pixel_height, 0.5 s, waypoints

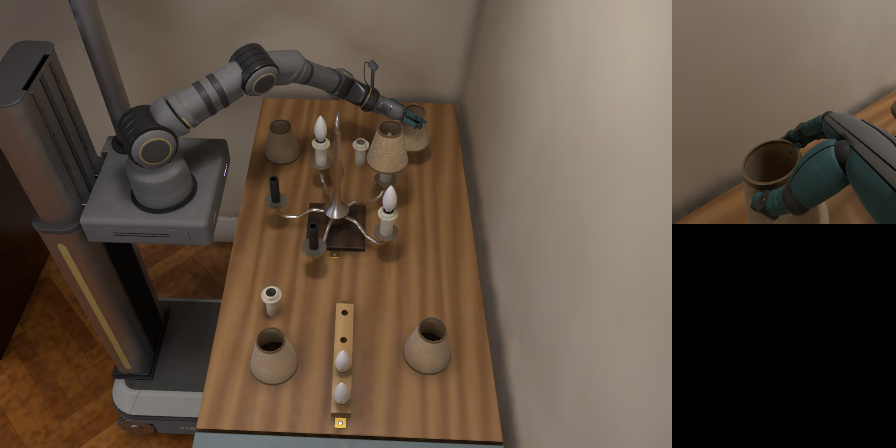R 208 1003 1259, 68 58 46, 56 0 -83, 60, tips 13 8 104, 17 81 106, 3 80 105. Base. Camera 1165, 0 76 65, 100 -1 0

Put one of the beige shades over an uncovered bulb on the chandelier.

R377074327500531500485t499507500i500501500m500494500 B500500500
